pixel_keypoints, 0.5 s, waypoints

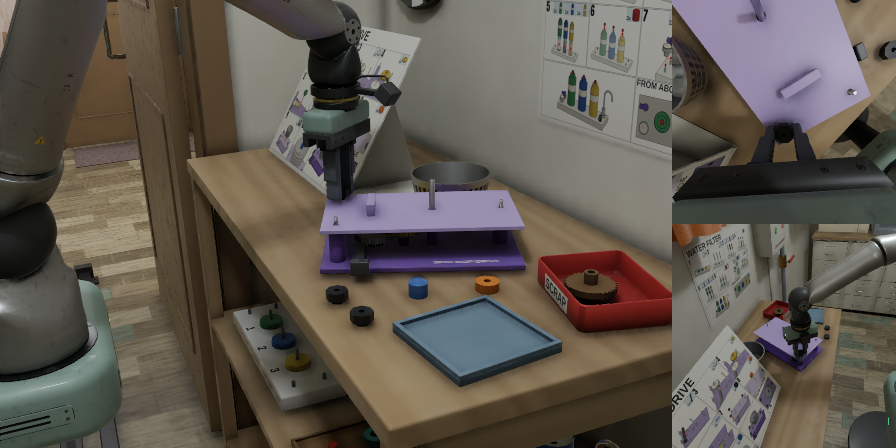R 6 -52 1077, 5 93 35, -51 33 -79, 25. Base. Camera 1214, -5 -93 -35

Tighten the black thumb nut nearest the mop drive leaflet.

R499322500510444483496444519 B500501500
